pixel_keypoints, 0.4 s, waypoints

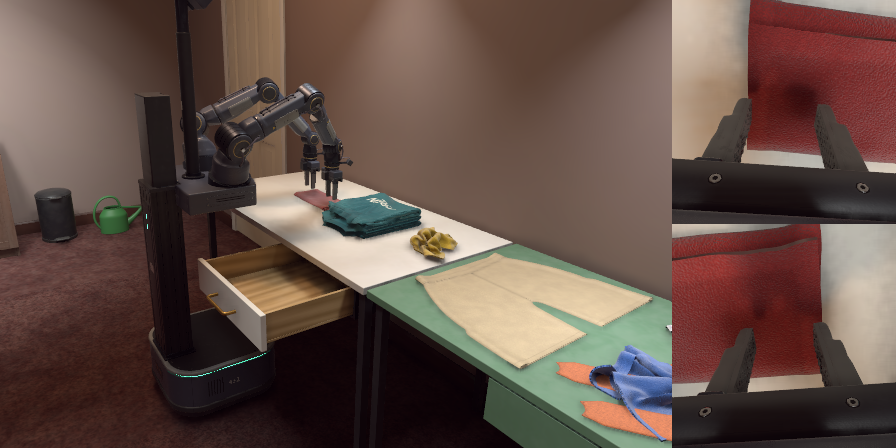R -20 -128 2314, -2 94 33, 51 30 -81, 46. L -124 -189 2483, -2 94 34, 51 30 -80, 50. Base. Camera 1491, 2 -94 -33

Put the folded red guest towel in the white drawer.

R495424503491459505499466501 L474409503478448503471443503 B500500500
